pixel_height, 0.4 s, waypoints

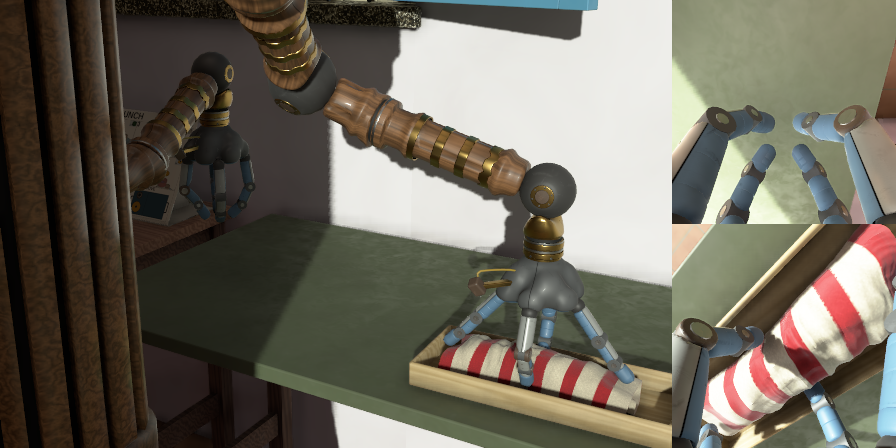R 310 626 1219, 0 100 0, 46 0 89, 66, tips 0 -44 179, 140 0 163, 0 42 178, -139 0 164. L -245 516 1695, 0 100 0, -98 0 -21, 35, tips 0 27 179, 27 0 179, 0 -27 179, -28 0 179. Base. Camera 675, 0 31 95, 100 1 0

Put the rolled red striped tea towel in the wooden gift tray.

R533362049500500500504t500498500i506500495m500503500r494500494 L218209159499500500499t500500500i501500500m500500500r500500500 B500500500
